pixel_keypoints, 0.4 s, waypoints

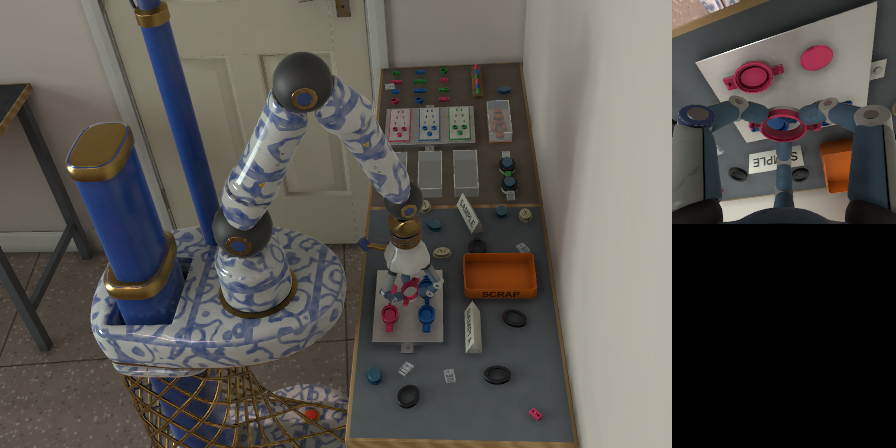R 151 141 1640, 10 74 66, 77 -48 41, 35, tips 0 -26 133, 21 13 132, -23 13 132. Base. Camera 2035, -11 -74 -67

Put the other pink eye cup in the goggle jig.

R557521526555591525565574524t500505498i495498498m506495497 B500500500
